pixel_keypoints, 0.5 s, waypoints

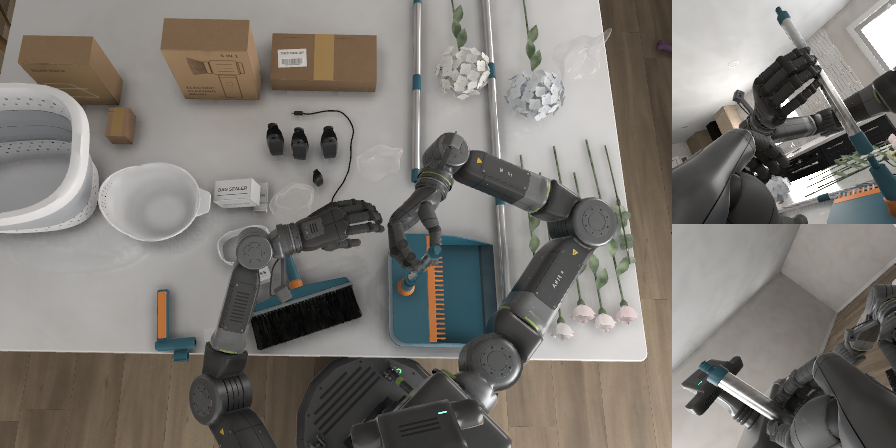R 148 61 939, 22 90 -38, -97 19 -12, 14, tips 16 31 124, 21 60 126, 4 60 125, -12 58 121, -28 57 110. L 60 21 1097, 76 5 65, -60 46 66, 55, tips 15 -12 124, 21 -82 125, 4 -82 125, -12 -83 122, -27 -84 109. Camera 2171, 1 -28 -96

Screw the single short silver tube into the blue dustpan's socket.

R567462504591553504579556506t499518494i499489496m500496498r500497499l500500500 L482510500516527502542500498t500500500i500500500m500499500r500499500
